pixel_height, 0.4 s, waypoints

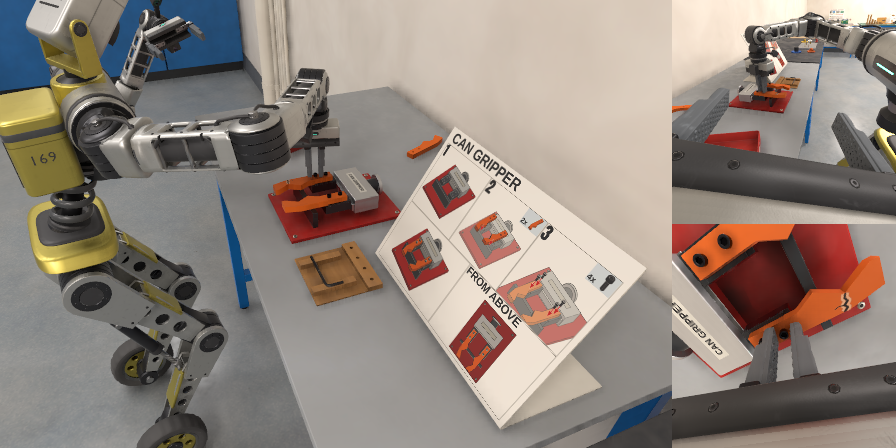R -50 577 975, 0 100 0, -100 0 -8, 15. L -410 384 1298, 59 7 -80, -79 26 -56, 110. Base. Camera 657, 0 60 80, 100 0 0

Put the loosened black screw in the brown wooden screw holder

R314170081500413500489 B500500500
